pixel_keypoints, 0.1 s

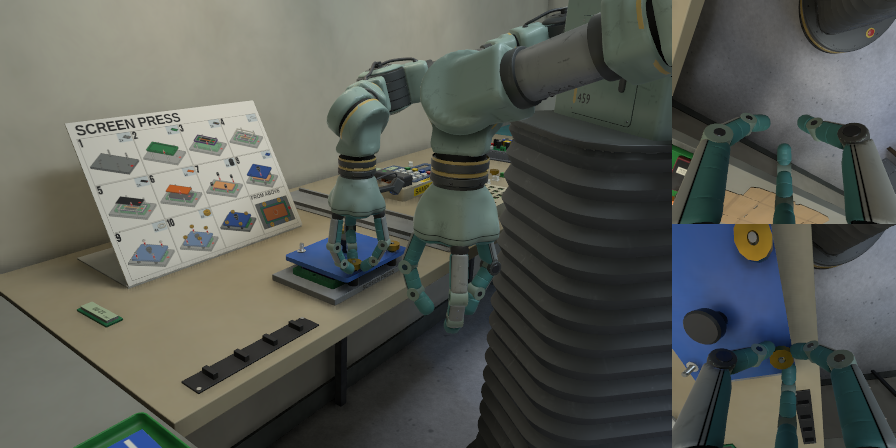R 32 63 929, -1 94 34, 16 33 -93, 21, tips 0 -20 147, 14 8 145, -12 14 146. L 130 97 641, 0 94 33, 90 -15 42, 36, tips 0 26 146, 23 -13 147, -23 -13 147. Base. Camera 1229, 0 -94 -34

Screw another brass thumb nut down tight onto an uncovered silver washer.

R518450501515546504519562499t500497500i501501500m499499500 L618476500632616502589633499t500500500i500500500m500500500 B500500500
